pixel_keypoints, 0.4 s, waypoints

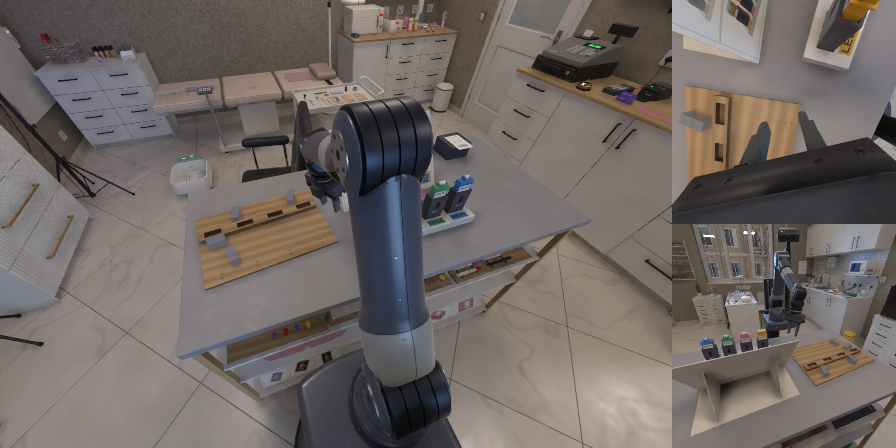R -18 -61 783, 12 55 83, 77 47 -43, 42. Base. Head -18 48. Camera 1575, 0 -67 -74

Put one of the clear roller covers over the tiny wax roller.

R438439556441467551458473570
